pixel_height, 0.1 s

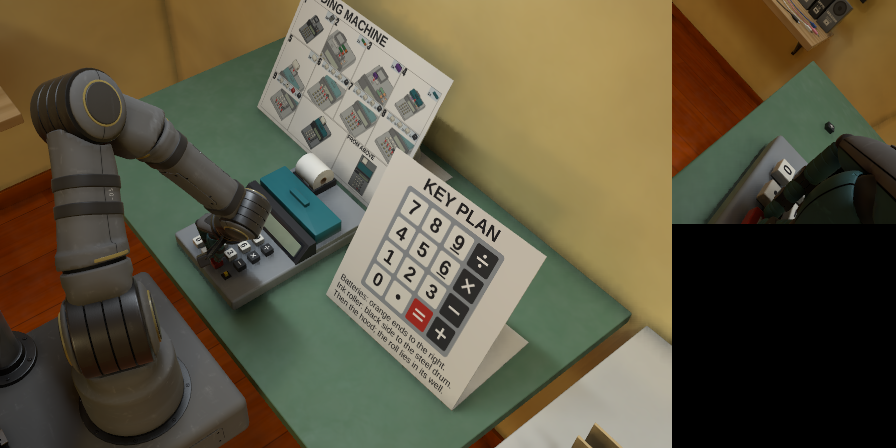R -202 1041 854, 0 100 0, -60 0 80, 0, tips 13 31 104, 14 44 105, 5 37 62. Base. Camera 1101, 1 75 66, 100 -1 0

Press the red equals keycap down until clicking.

R215257048500500500501t500504500i500497500m500500500 B500500500
